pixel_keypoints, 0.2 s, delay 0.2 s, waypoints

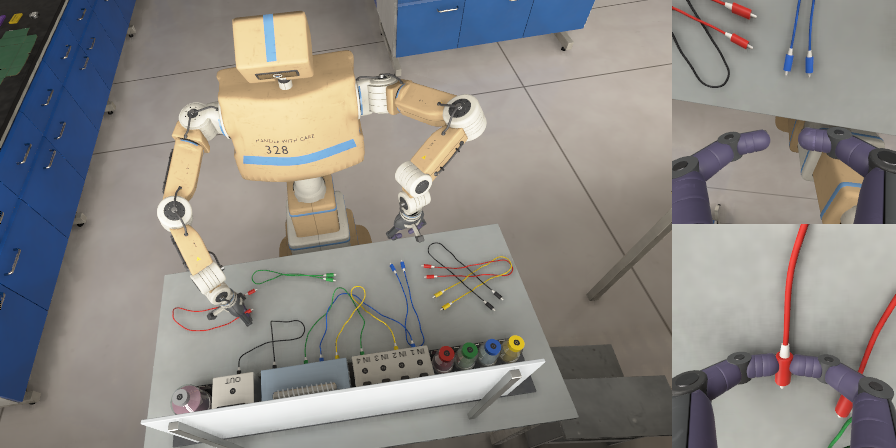R -302 306 1414, 21 49 85, -52 -68 52, 6, tips 0 -11 128, 0 11 129. L 220 34 1332, 4 45 89, -93 34 -13, 21, tips 0 19 130, 0 -19 131. Base. Camera 1312, -9 -55 -83

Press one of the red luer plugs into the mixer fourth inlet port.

R393607475408629478407623475t500518488i500472479 L572489500559519499574510500t500500500i500500500 B500500500
